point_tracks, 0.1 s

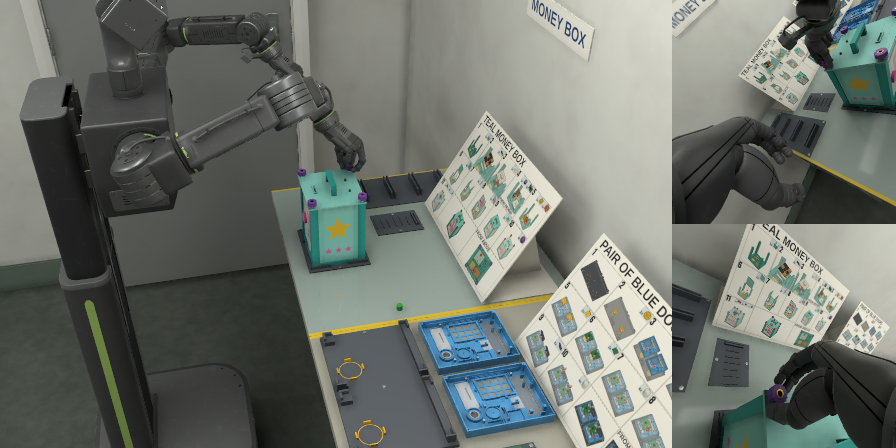R 33 -142 1768, 1 81 59, 92 22 -32, 19, tips 11 23 105, 19 55 104, 6 53 105, -8 36 47, -18 35 42. L -121 -336 1923, 1 82 58, -96 -16 25, 31, tips 13 -17 104, 20 -61 105, 5 -61 105, -8 -34 56, -18 -33 50. Base. Camera 1092, -2 -82 -58
0: (348.6, 121.4, 1.698)
1: (341.3, 163.5, 1.775)
2: (355.9, 166.5, 1.762)
3: (0.011, 0.023, 0.105)
4: (0.019, 0.055, 0.104)
5: (0.006, 0.053, 0.105)
6: (-0.008, 0.036, 0.047)
7: (-0.018, 0.035, 0.042)
10: (287.2, 54.1, 1.854)
11: (280.5, 95.9, 1.929)
12: (298.5, 98.1, 1.917)
13: (0.013, -0.017, 0.104)
14: (0.020, -0.061, 0.105)
15: (0.005, -0.061, 0.105)
16: (-0.008, -0.034, 0.056)
17: (-0.018, -0.033, 0.050)
base: (0.000, 0.000, 0.000)

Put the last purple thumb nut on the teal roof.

0: (348.6, 121.5, 1.698)
1: (339.3, 163.2, 1.777)
2: (358.0, 167.1, 1.761)
3: (0.012, 0.017, 0.105)
4: (0.019, 0.061, 0.105)
5: (0.006, 0.060, 0.106)
6: (-0.008, 0.034, 0.050)
7: (-0.018, 0.034, 0.045)
10: (287.2, 54.1, 1.854)
11: (280.5, 95.9, 1.929)
12: (298.6, 98.1, 1.917)
13: (0.013, -0.018, 0.104)
16: (-0.008, -0.034, 0.055)
